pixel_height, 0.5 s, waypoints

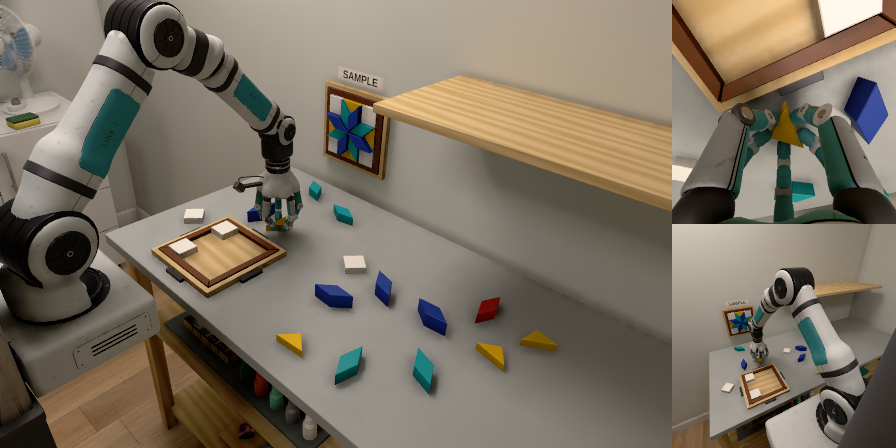R -119 676 1098, 0 100 0, 50 0 87, 31, tips 0 -22 146, 23 -6 146, 16 19 147, -14 19 147, -23 -8 147. Base. Camera 722, 2 52 85, 100 -4 0

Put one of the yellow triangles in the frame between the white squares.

R222221060500502500485t500504499i496500499m495497498r504495498l504502498
